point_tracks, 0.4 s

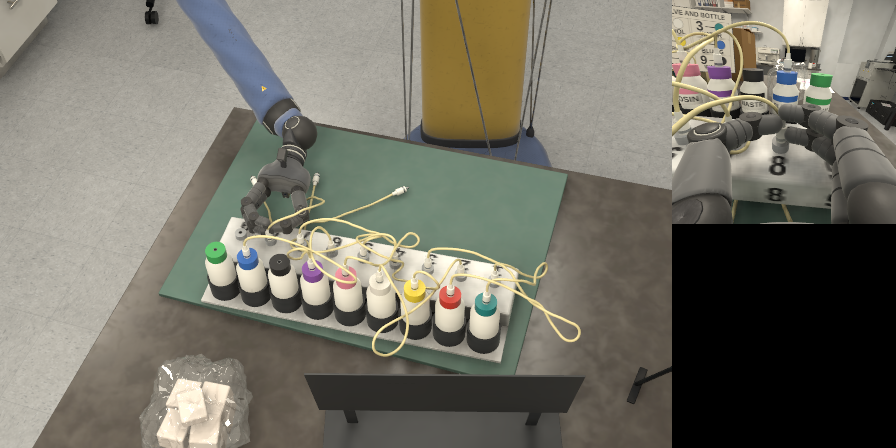R -140 13 1888, -23 80 -55, -97 -14 21, 0, tips 0 -13 159, 15 3 161, -15 12 160. Base. Camera 1548, -8 -64 -77
0: (281.5, 183.4, 1.955)
1: (270.6, 230.0, 1.886)
2: (261.2, 228.7, 1.891)
3: (0.000, -0.013, 0.159)
4: (0.015, 0.003, 0.161)
5: (-0.015, 0.012, 0.160)
base: (0.000, 0.000, 0.000)

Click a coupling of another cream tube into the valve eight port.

0: (281.8, 184.2, 1.957)
1: (275.5, 231.5, 1.887)
2: (257.2, 228.9, 1.895)
3: (0.000, -0.023, 0.159)
4: (0.015, 0.021, 0.160)
5: (-0.015, 0.022, 0.160)
